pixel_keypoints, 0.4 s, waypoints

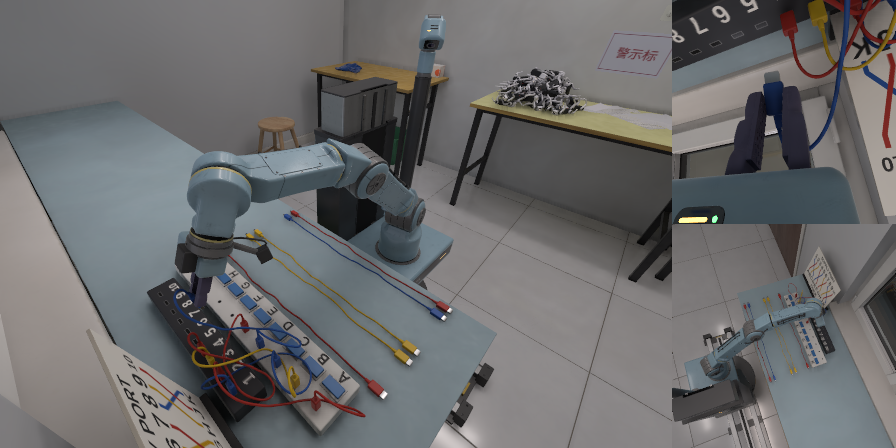R -225 121 503, -29 91 29, 65 41 -64, 15. Base. Camera 555, 2 -80 -60

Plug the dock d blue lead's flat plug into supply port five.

R383548580354634532360643555 B500500500
